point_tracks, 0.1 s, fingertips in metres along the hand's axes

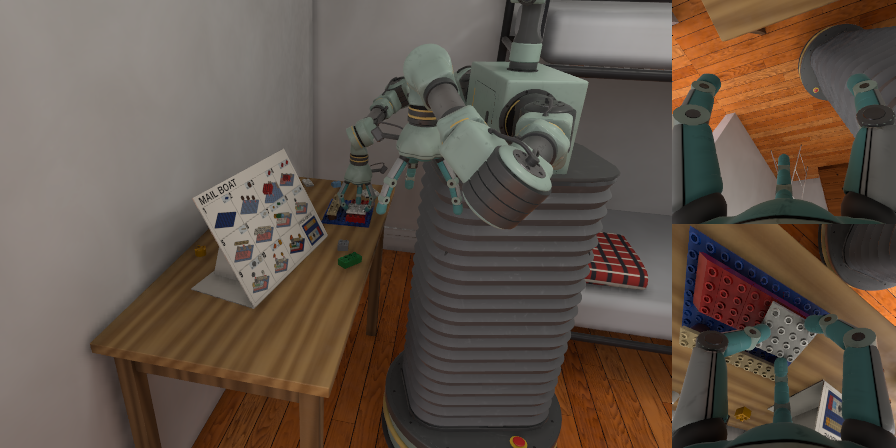R 71 -64 1610, -1 88 48, -17 47 -86, 51, tips 0 -26 144, 34 15 146, -34 15 147. L 155 -48 937, -2 90 44, -2 -44 90, 142, tips 0 82 147, 71 -41 147, -71 -41 147. Base. Camera 714, 2 -90 -44
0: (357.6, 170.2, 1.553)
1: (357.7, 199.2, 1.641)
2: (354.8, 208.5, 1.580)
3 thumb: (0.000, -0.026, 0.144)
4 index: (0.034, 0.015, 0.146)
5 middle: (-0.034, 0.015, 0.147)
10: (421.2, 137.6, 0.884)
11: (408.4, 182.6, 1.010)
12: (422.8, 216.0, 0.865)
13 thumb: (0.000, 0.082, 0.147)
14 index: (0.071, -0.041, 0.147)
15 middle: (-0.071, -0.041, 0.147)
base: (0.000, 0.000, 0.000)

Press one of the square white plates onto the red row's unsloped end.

0: (357.6, 170.5, 1.553)
1: (357.4, 200.4, 1.635)
2: (355.1, 207.7, 1.586)
3 thumb: (0.000, -0.021, 0.142)
4 index: (0.014, 0.008, 0.141)
5 middle: (-0.014, 0.008, 0.141)
10: (421.3, 137.6, 0.884)
11: (408.6, 182.6, 1.010)
12: (423.0, 216.0, 0.865)
